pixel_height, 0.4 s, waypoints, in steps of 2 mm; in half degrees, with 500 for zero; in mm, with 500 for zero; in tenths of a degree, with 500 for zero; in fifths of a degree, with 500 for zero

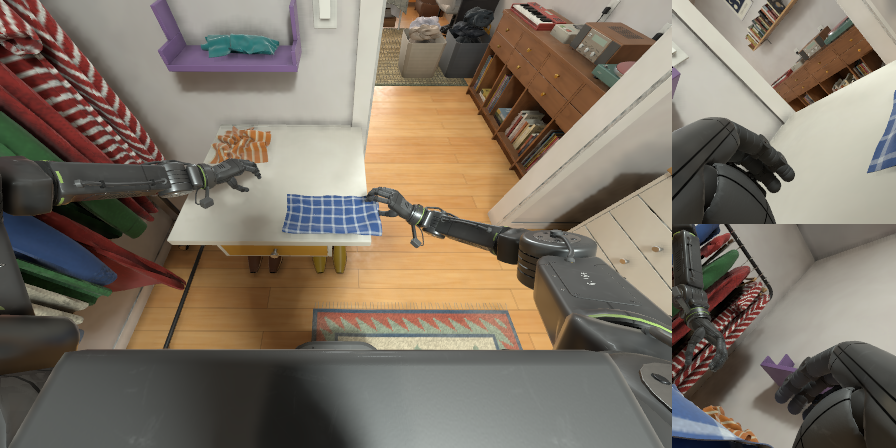R 110 550 418, -83 44 34, -41 -90 17, 45, tips 12 10 104, 18 68 105, 3 68 105, -10 69 102, -23 71 92. L -254 500 468, 30 91 30, -64 42 -64, 40, tips 12 -13 105, 18 -65 105, 3 -66 105, -11 -66 102, -23 -68 92. Base. Head 0 57. Camera 1398, 0 84 54, 100 0 0

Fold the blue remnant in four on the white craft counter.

R371206422499500500486t500507500i500493500m500492500r500492500l500494500 L251181449500500500499t500500500r500500500l500500500 B500500500
